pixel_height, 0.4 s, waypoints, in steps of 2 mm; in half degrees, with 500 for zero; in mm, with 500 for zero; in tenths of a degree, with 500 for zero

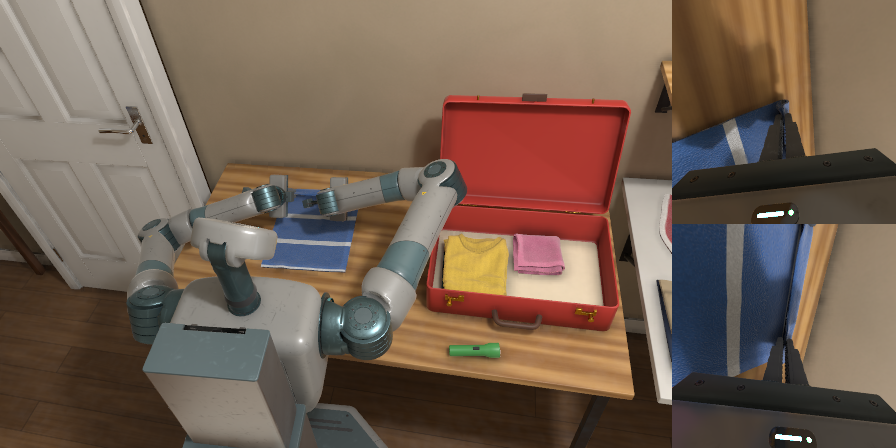R -106 1264 1342, 14 64 75, 10 -76 64, 5. L -292 1263 1376, 13 64 75, 11 -76 63, 6. Base. Camera 2050, -8 72 69, 99 11 0

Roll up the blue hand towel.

R347195393500500500502 L291192394500500500501 B500500500
